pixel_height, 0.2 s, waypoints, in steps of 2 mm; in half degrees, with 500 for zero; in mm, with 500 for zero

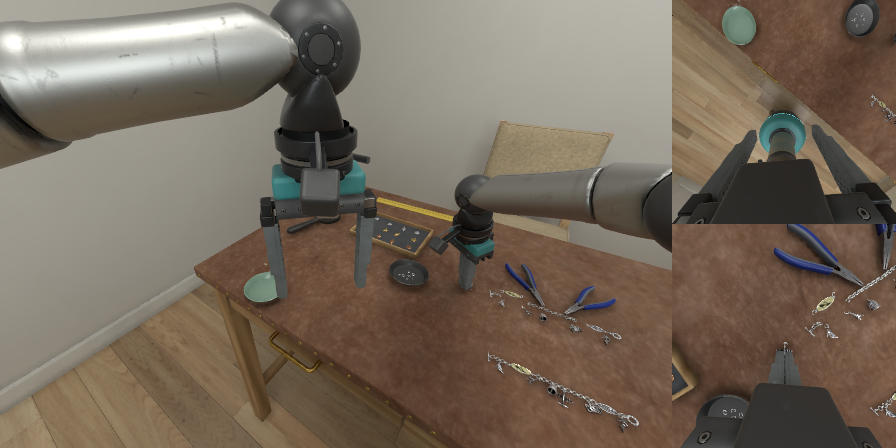R 287 440 456, 18 98 6, 32 0 -95, 0. L -17 229 239, 0 100 0, 98 0 18, 80. Camera 1215, 0 53 85, 100 0 0

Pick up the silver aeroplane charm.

R464279392 L321280493
